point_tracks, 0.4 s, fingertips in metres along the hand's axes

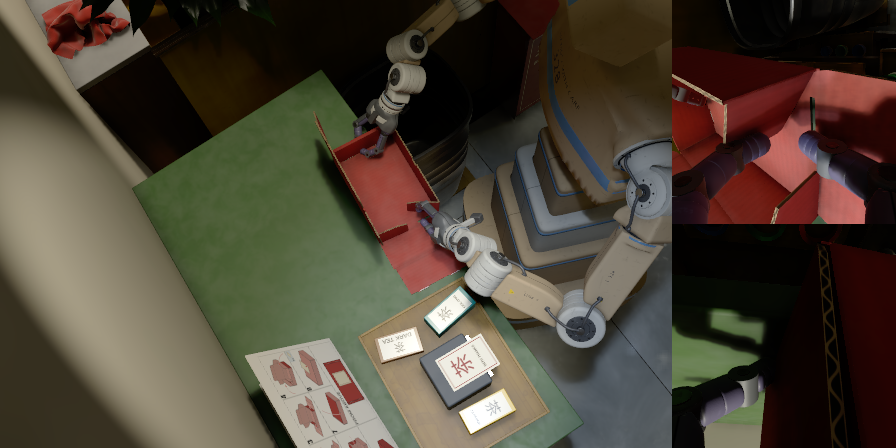R 63 -188 1853, -42 61 67, 57 75 -33, 2, tips 0 -11 142, 0 8 141. L 203 -18 1744, -37 -30 88, 36 83 43, 19, tips 0 18 146, 0 -17 147. Base. Camera 2549, -14 -33 -93
0: (382.6, 113.5, 1.772)
1: (357.8, 144.5, 1.856)
2: (363.0, 150.9, 1.849)
3 thumb: (0.000, -0.011, 0.142)
4 index: (0.000, 0.008, 0.141)
10: (447.0, 231.3, 1.638)
11: (424.0, 222.2, 1.753)
12: (419.0, 208.5, 1.736)
13 thumb: (0.000, 0.018, 0.146)
14 index: (0.000, -0.017, 0.147)
base: (0.000, 0.000, 0.000)

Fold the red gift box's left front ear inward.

0: (383.0, 115.5, 1.782)
1: (359.0, 146.5, 1.867)
2: (363.7, 152.2, 1.860)
3 thumb: (0.000, 0.011, 0.130)
4 index: (0.000, -0.023, 0.121)
10: (449.9, 211.1, 1.650)
11: (427.1, 206.9, 1.765)
12: (423.1, 191.5, 1.751)
13 thumb: (0.000, 0.019, 0.145)
14 index: (0.000, -0.018, 0.147)
